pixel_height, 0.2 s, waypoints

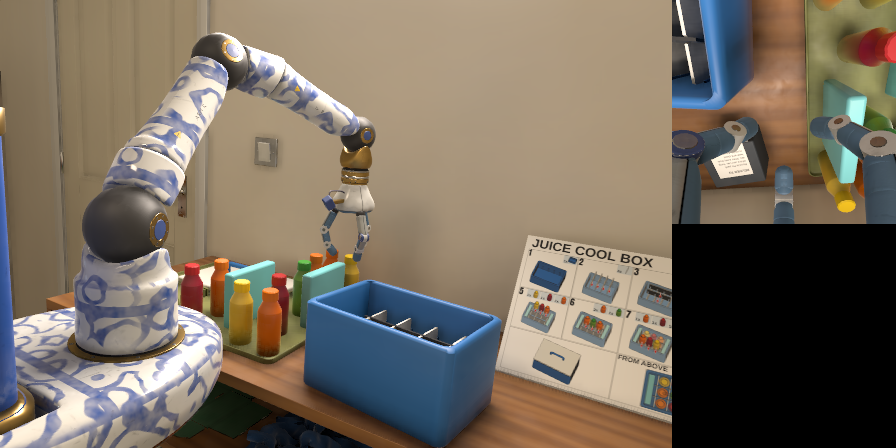R 48 285 1105, 0 100 0, -41 0 91, 54, tips 0 -35 147, 30 17 146, -30 17 147. Base. Camera 493, 1 20 98, 100 -6 0

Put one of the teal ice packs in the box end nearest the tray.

R341245210500483500499t500500500i500500500m500500500 B500500500
